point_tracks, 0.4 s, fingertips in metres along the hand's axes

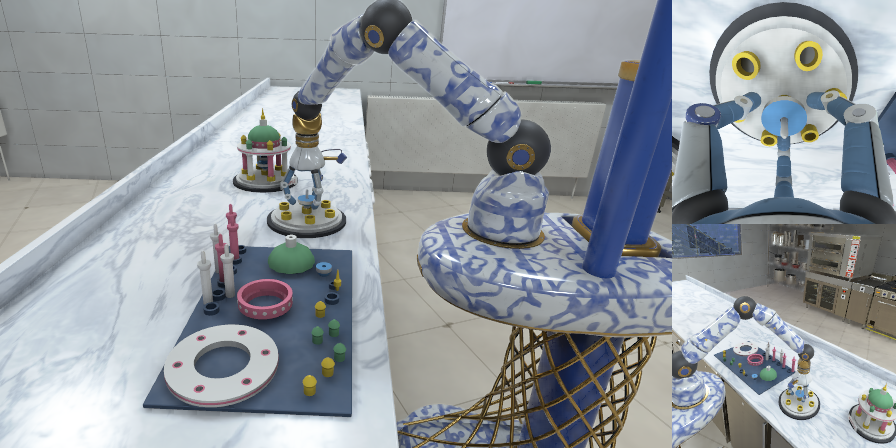R -76 -66 1222, -2 91 41, -46 35 -81, 60, tips 0 -38 146, 32 19 146, -33 19 147. Base. Camera 509, 2 -91 -41
0: (306.3, 155.1, 1.174)
1: (313.9, 194.2, 1.255)
2: (298.7, 203.3, 1.190)
3 thumb: (0.000, -0.038, 0.146)
4 index: (0.032, 0.019, 0.146)
5 middle: (-0.033, 0.019, 0.147)
base: (0.000, 0.000, 0.000)

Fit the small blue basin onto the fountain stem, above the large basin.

0: (306.3, 144.8, 1.159)
1: (314.1, 185.0, 1.240)
2: (298.7, 193.9, 1.174)
4 index: (0.033, 0.019, 0.146)
5 middle: (-0.034, 0.019, 0.147)
